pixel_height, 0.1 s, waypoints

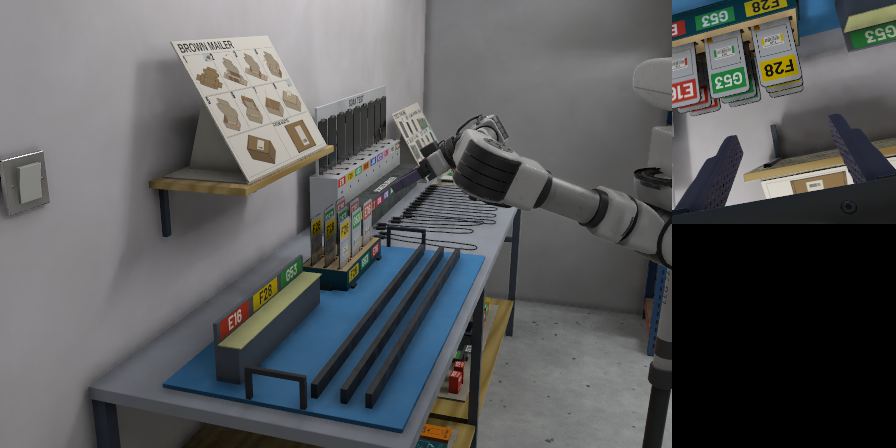R 146 360 1548, -79 53 29, -35 0 -94, 76. Camera 632, 0 28 96, 100 1 0

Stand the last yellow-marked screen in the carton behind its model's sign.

done
